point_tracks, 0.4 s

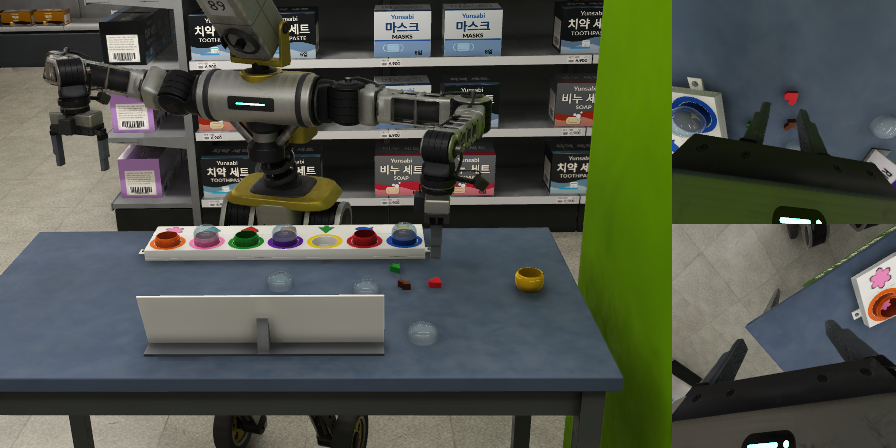R -580 -140 1970, 2 93 38, 93 12 -34, 110. L 199 46 1713, 1 92 39, -12 38 -91, 38. Base. Camera 779, -2 -92 -38
0: (74.5, 110.5, 1.925)
1: (58.0, 159.0, 1.992)
2: (105.6, 164.3, 1.948)
10: (436.8, 189.7, 1.667)
11: (434.6, 252.3, 1.687)
12: (435.2, 240.4, 1.740)
base: (0.000, 0.000, 0.000)

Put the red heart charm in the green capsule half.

0: (74.4, 110.6, 1.925)
1: (57.9, 159.2, 1.992)
2: (105.5, 164.4, 1.949)
10: (436.5, 198.1, 1.668)
11: (434.8, 260.6, 1.687)
12: (435.4, 248.6, 1.740)
